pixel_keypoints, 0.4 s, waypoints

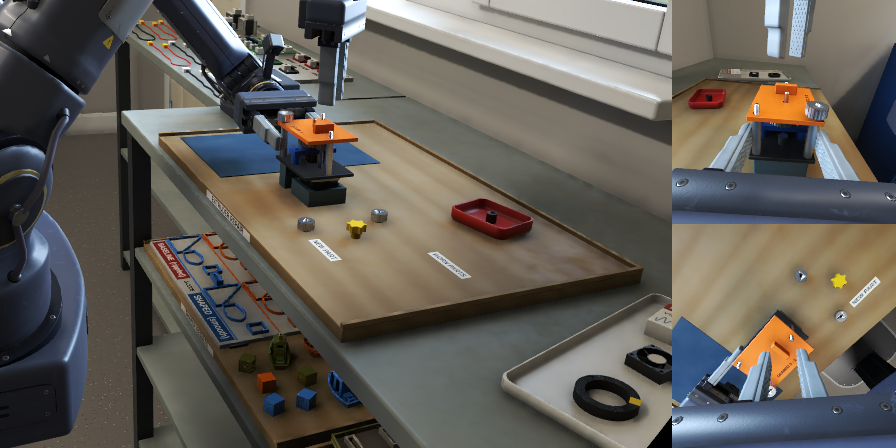R -6 -167 1024, -8 92 39, -28 35 -89, 27. L -48 -118 1112, 44 50 -75, -89 11 -45, 65. Camera 405, 8 -92 -39

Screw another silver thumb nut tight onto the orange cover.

R544214475522352473546367480 L432322500440376502489370499
